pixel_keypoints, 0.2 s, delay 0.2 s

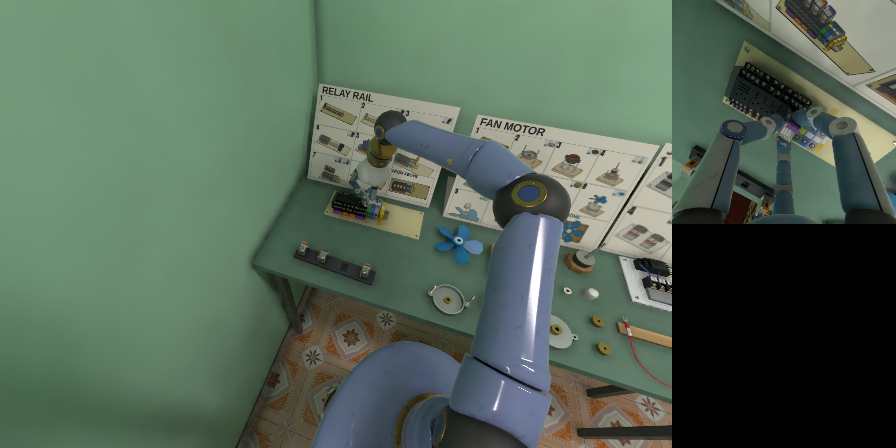R 83 -88 839, -16 51 85, 93 37 -5, 18, tips 0 -9 144, 18 10 145, -19 11 146. Base. Head 20 53. Camera 687, 0 -60 -80

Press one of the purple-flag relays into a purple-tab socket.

R536415502522453501530459502t500518489i463485472m538483472 B500500500
